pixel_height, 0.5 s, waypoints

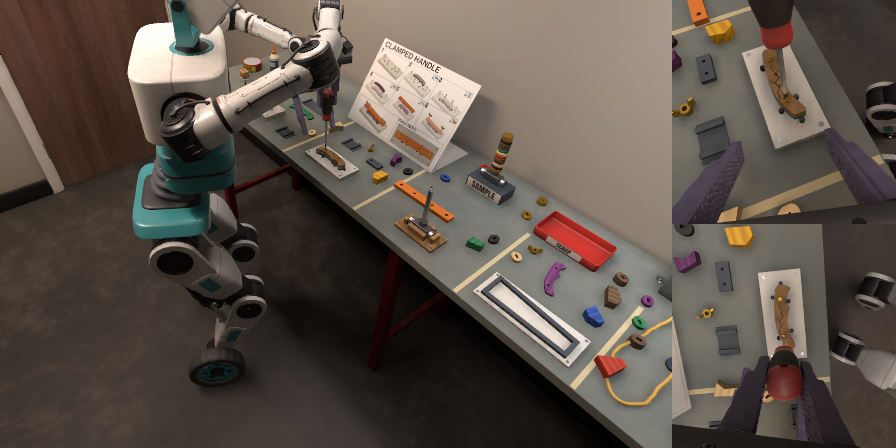R 4 682 1232, 0 100 0, -90 0 -43, 33. L -19 819 1301, 26 82 -52, -89 0 -45, 90. Base. Camera 889, 3 70 72, 100 -5 0

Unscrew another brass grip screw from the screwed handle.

R327100208500626500467 L318127070 B500500500
